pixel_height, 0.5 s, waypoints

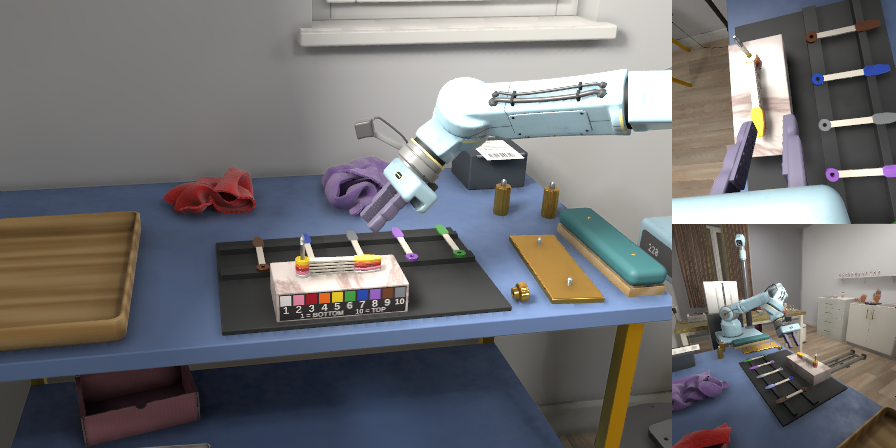R 54 424 990, -67 73 -15, -22 0 98, 29. Camera 547, 0 41 91, 100 -1 0

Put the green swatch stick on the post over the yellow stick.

R422216092504434496500
